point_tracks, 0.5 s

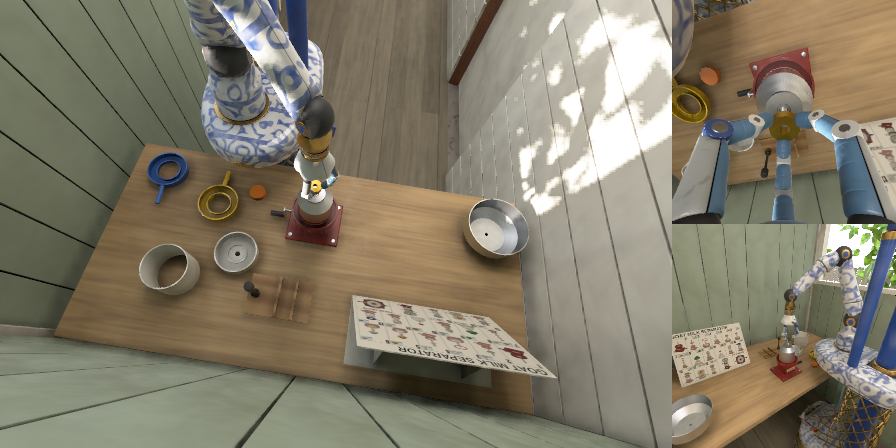R -55 -99 787, -6 37 93, 61 75 -26, 29, tips 0 -23 146, 20 11 146, -19 11 146. Base. Camera 942, 6 -39 -92
0: (313.7, 157.8, 0.676)
1: (308.2, 177.7, 0.793)
2: (319.4, 191.4, 0.781)
3: (0.000, -0.023, 0.146)
4: (0.020, 0.011, 0.146)
5: (-0.019, 0.011, 0.146)
base: (0.000, 0.000, 0.000)

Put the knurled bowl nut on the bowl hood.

0: (309.8, 164.5, 0.670)
1: (306.5, 186.1, 0.785)
2: (314.5, 195.6, 0.776)
3: (0.000, -0.012, 0.141)
4: (0.008, 0.001, 0.139)
5: (-0.007, 0.005, 0.140)
